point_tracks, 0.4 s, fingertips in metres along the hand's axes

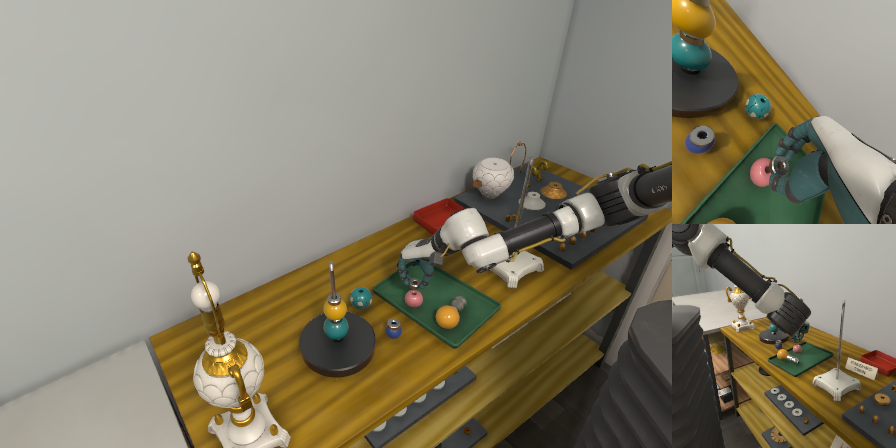R 196 142 1115, 5 82 58, -81 -30 50, 23, tips 15 27 124, 24 64 126, 6 65 125, -10 42 56, -22 42 51. Base. Camera 855, -6 -81 -58
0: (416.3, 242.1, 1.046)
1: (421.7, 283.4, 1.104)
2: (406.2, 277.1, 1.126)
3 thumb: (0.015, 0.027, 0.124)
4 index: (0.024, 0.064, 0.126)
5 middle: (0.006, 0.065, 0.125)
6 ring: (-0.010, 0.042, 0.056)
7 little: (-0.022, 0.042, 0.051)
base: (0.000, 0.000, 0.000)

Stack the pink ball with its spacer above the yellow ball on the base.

0: (415.7, 249.3, 1.057)
1: (418.3, 288.7, 1.119)
2: (408.3, 284.5, 1.133)
3 thumb: (0.016, 0.039, 0.121)
4 index: (0.023, 0.058, 0.124)
5 middle: (0.006, 0.060, 0.123)
7 little: (-0.021, 0.042, 0.051)
